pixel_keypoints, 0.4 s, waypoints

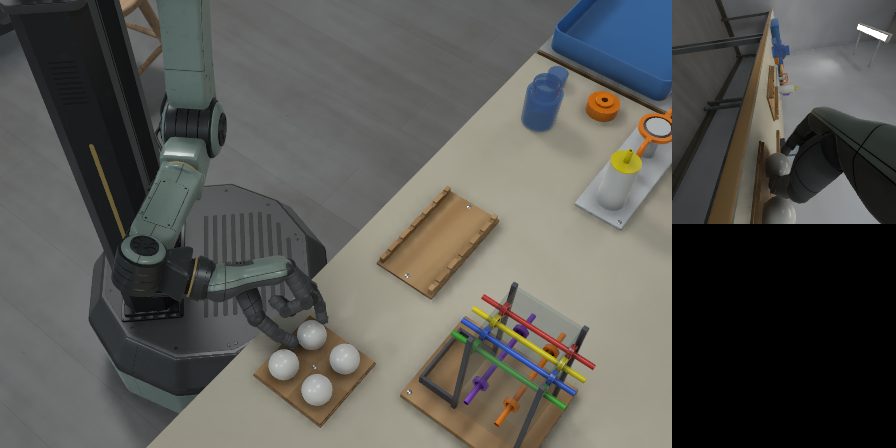R -47 154 1261, 61 76 21, 77 -63 8, 22, tips 19 28 149, 20 84 150, 8 52 84, -13 48 74. Base. Camera 1903, -1 -60 -80

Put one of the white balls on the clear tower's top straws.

R418544480461644481476627480t500506499i501495499m500501496r500501497 B500500500
